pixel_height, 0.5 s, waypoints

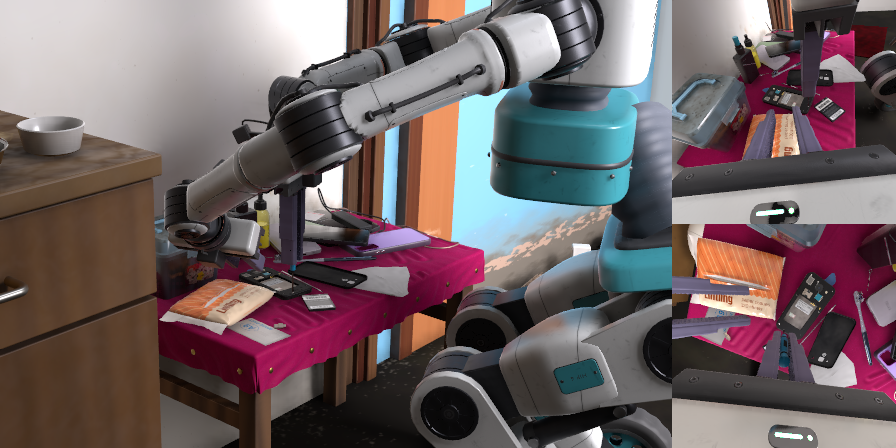R -57 631 1698, 0 100 0, 39 0 92, 13. L -127 625 1650, 25 57 78, 95 0 -30, 30. Base. Camera 706, 1 32 95, 100 -2 0

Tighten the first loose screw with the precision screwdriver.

R293255071500637501487 L245260080 B500500500
